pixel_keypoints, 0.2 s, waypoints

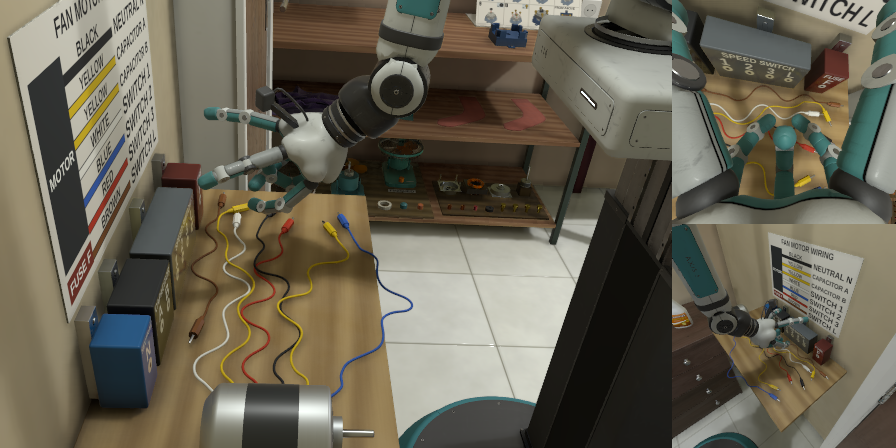R -113 -47 880, -76 50 43, 47 -4 88, 89, tips 0 -119 127, 112 -36 129, 11 15 146, 13 -17 93, -18 -6 147. Base. Camera 556, 7 -84 -53

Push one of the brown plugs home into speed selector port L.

R488384481393445471441459479t500500500i500500500m500500500r500500500l500500500 B500500500
